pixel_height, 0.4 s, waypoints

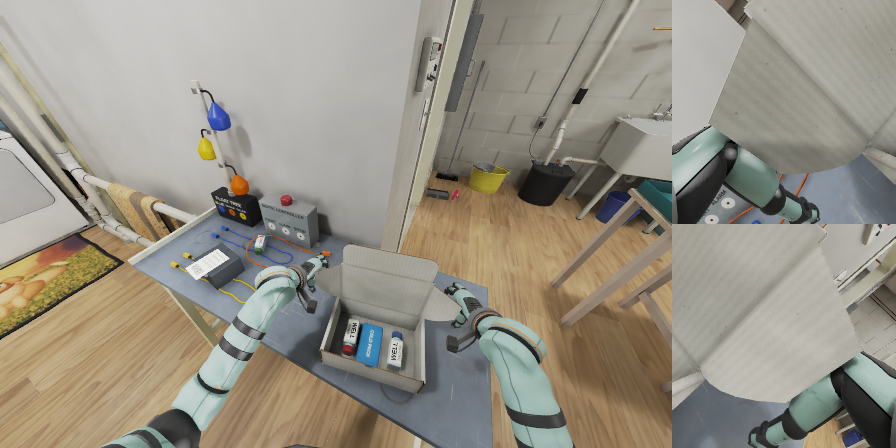R 293 534 317, 3 94 34, 10 -34 94, 68, tips 12 -1 105, 17 79 106, 3 79 105. L -53 534 418, 16 94 30, -42 34 -84, 67, tips 11 1 105, 18 -79 106, 4 -80 105. Base. Camera 646, -1 62 78, 100 1 0

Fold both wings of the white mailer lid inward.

R443316112500508499501t502500500i500500500m500500500 L322287112501492501501t501500499i500500500m500500500
